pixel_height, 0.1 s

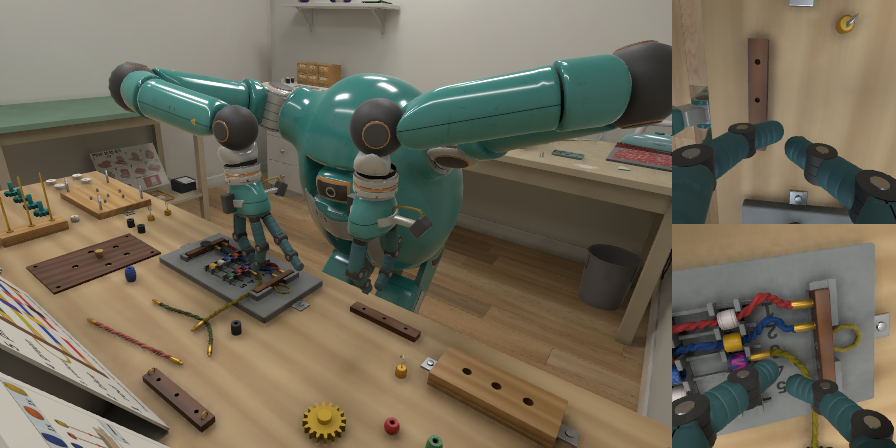R -126 380 660, 13 99 -9, 72 -15 -68, 50, tips 0 -12 146, 12 102 130, -12 8 146. L 67 341 540, 4 100 6, -61 7 -79, 48, tips 0 9 145, 12 -9 146, -12 -103 128. Base. Camera 434, 2 42 91, 100 -4 0

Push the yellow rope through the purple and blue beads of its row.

R256259055499490503499t500500500i500502498m500500499 L369280093500500500501t500500500i500500500m500500500 B500500500
